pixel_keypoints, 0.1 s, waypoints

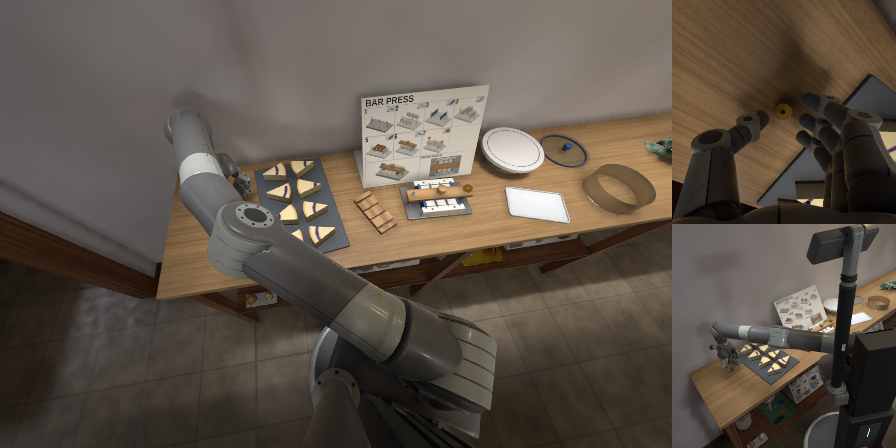R -359 -105 859, 2 46 89, 72 -62 31, 41, tips 0 -33 176, 30 31 178, 0 31 178, -30 30 178. Base. Camera 755, 0 -47 -88

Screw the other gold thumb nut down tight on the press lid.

R384427527390468522406450525t500499500i500501500m500501500r500501500 B500500500
